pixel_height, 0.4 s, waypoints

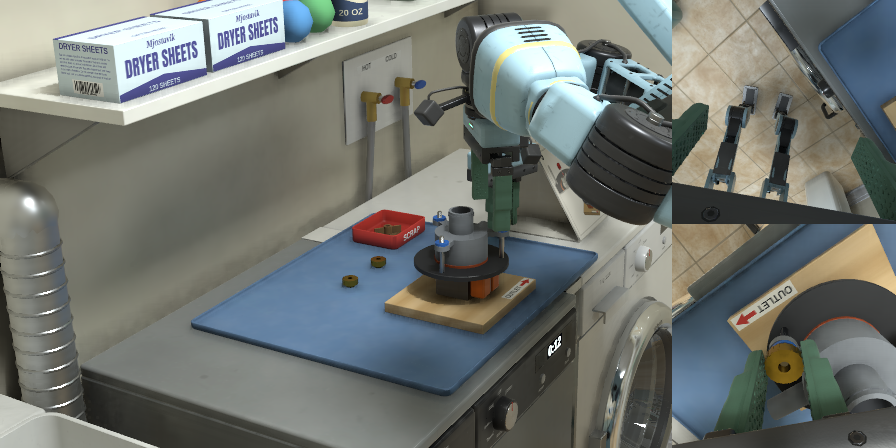R 240 642 1701, 0 100 0, -81 0 -59, 27. L 175 488 1344, 0 100 0, -10 0 100, 110. Base. Camera 794, -2 35 94, 100 5 0

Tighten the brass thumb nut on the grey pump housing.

R500218151501544501515 L489204306 B500500500
